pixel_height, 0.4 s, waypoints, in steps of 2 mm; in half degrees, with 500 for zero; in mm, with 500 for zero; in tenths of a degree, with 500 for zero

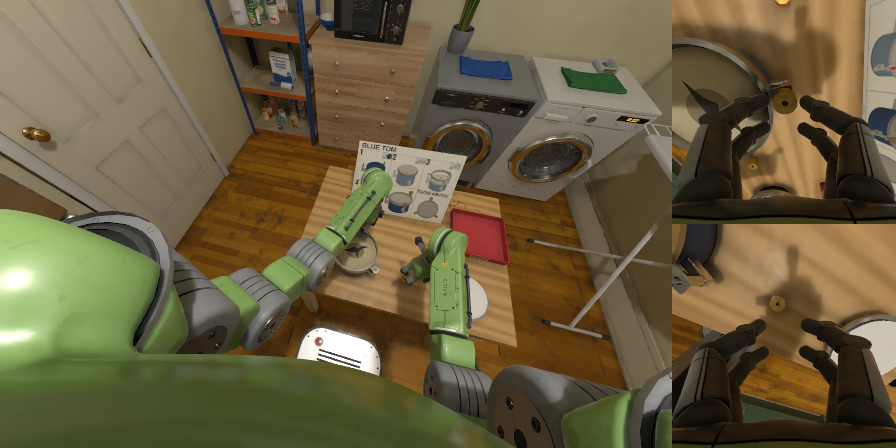R 275 754 237, 0 100 0, 97 0 22, 37, tips 19 -27 146, 18 27 147, -18 26 147, -18 -27 147. L 117 754 439, 0 100 0, 52 0 85, 33, tips 18 25 147, 18 -24 146, -18 -24 146, -18 25 147. Base. Camera 1625, 0 86 51, 100 0 0

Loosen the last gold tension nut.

R415276435500500500499t500500500i500500500m500500500r500500500 L366225435500498500487t500491500i500506500m500506500r500492500 B500500500
